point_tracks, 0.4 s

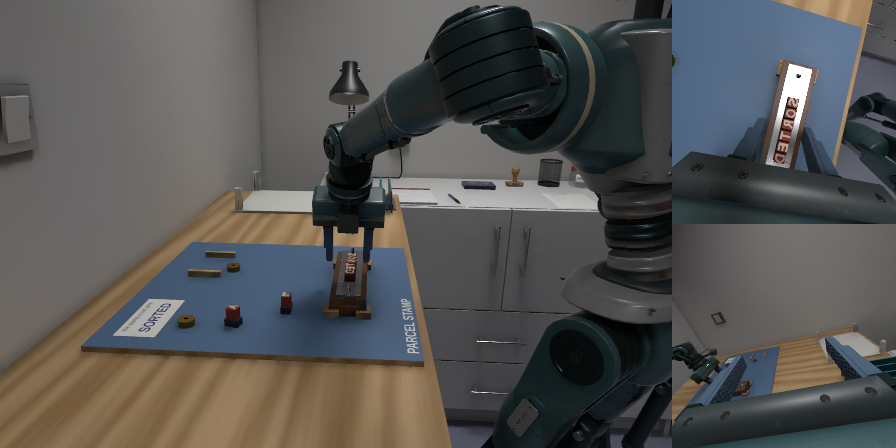R 294 -285 1118, -100 6 1, -1 -25 97, 110. L 20 49 843, 0 79 61, 100 3 -4, 50. Base. Camera 363, 1 -96 -29
0: (521.0, 91.7, 1.117)
1: (475.2, 95.1, 1.055)
2: (459.8, 95.2, 1.181)
10: (348.3, 193.1, 0.769)
11: (368.0, 252.8, 0.842)
12: (326.2, 251.3, 0.845)
base: (0.000, 0.000, 0.000)

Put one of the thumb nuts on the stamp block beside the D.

0: (520.9, 91.7, 1.117)
1: (475.1, 95.1, 1.055)
2: (459.8, 95.2, 1.181)
10: (325.3, 180.3, 0.751)
11: (336.2, 248.5, 0.816)
12: (295.0, 246.3, 0.804)
